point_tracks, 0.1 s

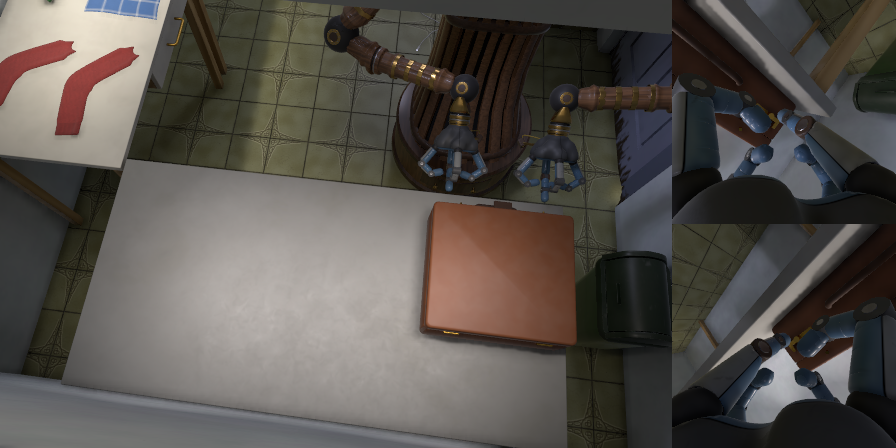R 339 -114 1543, -10 97 24, -9 23 -97, 15, tips 0 0 178, 34 0 132, 0 34 132, -34 0 133. L 619 -82 1526, -10 97 24, 9 -23 97, 15, tips 0 0 179, 34 0 132, 0 -34 132, -34 0 132. Base. Camera 1477, -2 -34 -94
0: (454.6, 144.7, 1.514)
1: (447.7, 184.0, 1.559)
2: (449.1, 185.8, 1.526)
3: (0.000, 0.000, 0.178)
4: (0.034, 0.000, 0.132)
5: (0.000, 0.034, 0.132)
6: (-0.034, 0.000, 0.133)
10: (552.5, 154.9, 1.497)
11: (542.5, 194.4, 1.543)
12: (546.1, 196.5, 1.509)
13: (0.000, 0.000, 0.179)
14: (0.034, 0.000, 0.132)
15: (0.000, -0.034, 0.132)
16: (-0.034, 0.000, 0.132)
base: (0.000, 0.000, 0.000)

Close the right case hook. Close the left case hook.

0: (454.0, 148.4, 1.522)
1: (447.4, 188.0, 1.561)
2: (448.9, 189.3, 1.528)
4: (0.035, 0.000, 0.132)
5: (0.000, 0.035, 0.132)
10: (550.8, 158.7, 1.505)
11: (541.4, 198.4, 1.545)
12: (545.1, 200.0, 1.511)
14: (0.034, 0.000, 0.133)
15: (0.000, -0.035, 0.133)
